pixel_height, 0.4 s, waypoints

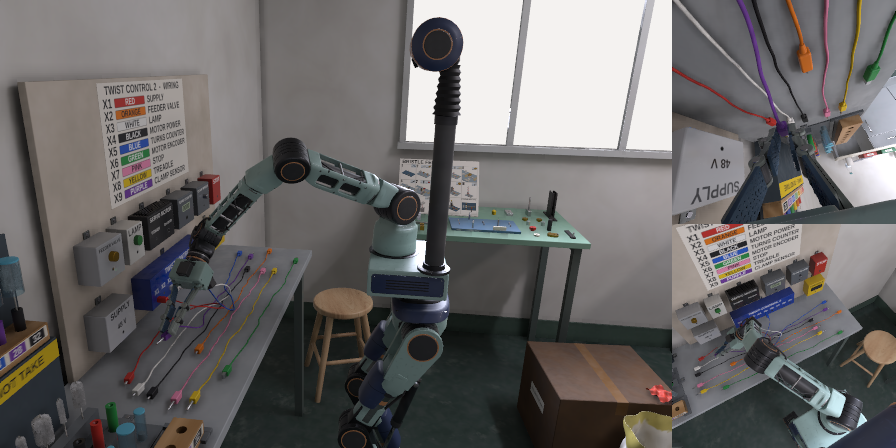R -419 652 1151, -22 64 -74, 96 1 -27, 15. Base. Camera 744, 1 30 95, 100 -2 0

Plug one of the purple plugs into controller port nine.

R185267208499540499485 B500500500
